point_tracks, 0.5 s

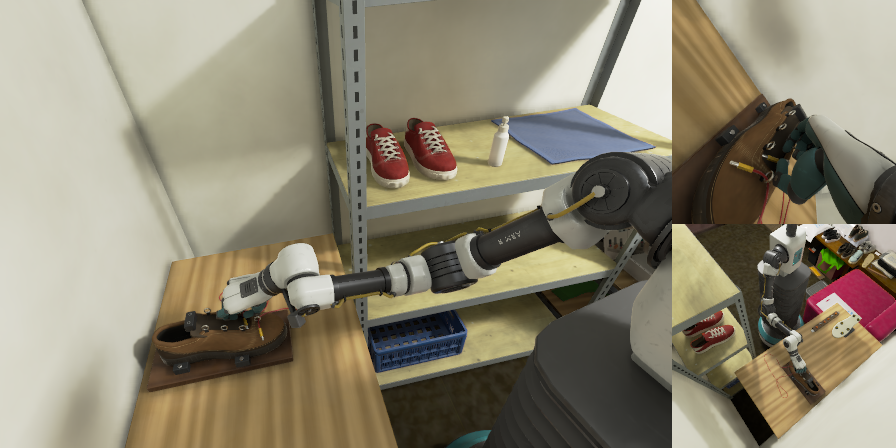R -220 212 790, -27 58 77, -93 6 -36, 3, tips 18 34 107, 18 60 108, 7 43 74, -10 40 66, -21 39 59. Base. Camera 734, -6 -78 -62
0: (242.2, 293.5, 0.697)
1: (244.2, 314.6, 0.794)
2: (234.0, 316.2, 0.785)
3: (0.018, 0.034, 0.107)
4: (0.018, 0.060, 0.108)
5: (0.007, 0.043, 0.074)
6: (-0.010, 0.040, 0.066)
7: (-0.021, 0.039, 0.059)
base: (0.000, 0.000, 0.000)

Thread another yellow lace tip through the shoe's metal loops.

0: (250.0, 293.0, 0.711)
1: (245.9, 316.4, 0.802)
2: (236.0, 318.5, 0.791)
5: (0.007, 0.043, 0.073)
